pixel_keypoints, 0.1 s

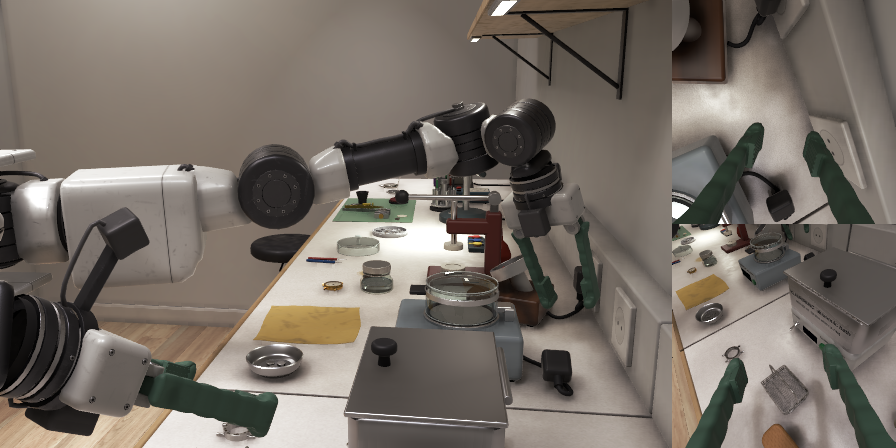R -101 143 554, 54 37 76, 78 13 -61, 85. L 332 101 945, 35 90 27, 73 -9 -67, 45. Camera 410, -2 -97 -23

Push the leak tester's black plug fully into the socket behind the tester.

R265709500 L714504455753626457703630444
